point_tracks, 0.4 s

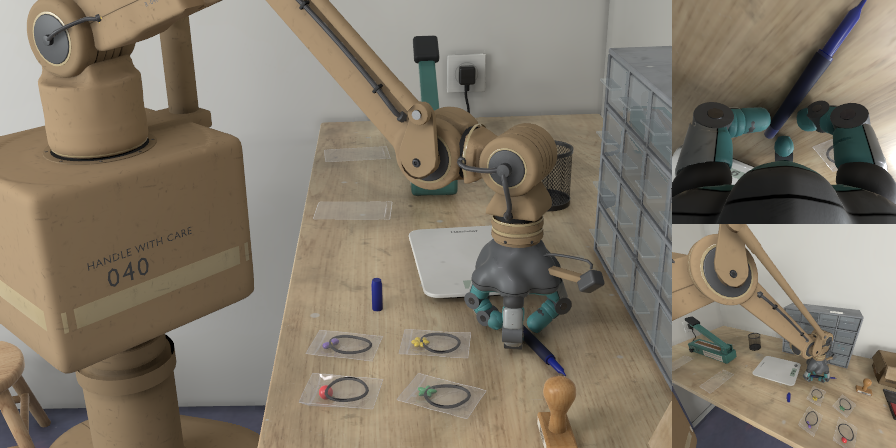R 221 128 1085, 6 93 37, -96 15 -23, 33, tips 0 -27 109, 23 13 109, -25 14 109. Camera 560, -5 -92 -39
0: (516.2, 237.3, 1.041)
1: (534.3, 323.6, 1.091)
2: (494.5, 331.3, 1.079)
3: (0.000, -0.027, 0.109)
4: (0.023, 0.013, 0.109)
5: (-0.025, 0.014, 0.109)

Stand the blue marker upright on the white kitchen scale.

0: (526.4, 222.9, 1.012)
1: (541.2, 312.4, 1.062)
2: (505.7, 319.0, 1.052)
3: (0.000, -0.025, 0.110)
4: (0.023, 0.013, 0.110)
5: (-0.022, 0.013, 0.110)
